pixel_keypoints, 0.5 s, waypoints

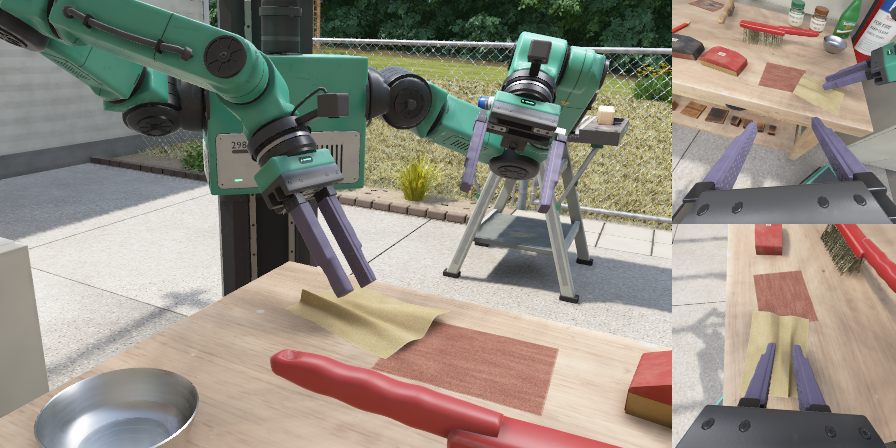R 16 55 575, 46 87 -18, -67 21 -71, 24. L 200 -39 676, -32 81 -49, -95 -28 16, 80. Camera 1143, 2 -95 -30

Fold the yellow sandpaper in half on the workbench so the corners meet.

R454453532523590540480616521 L684340501626432500710467500
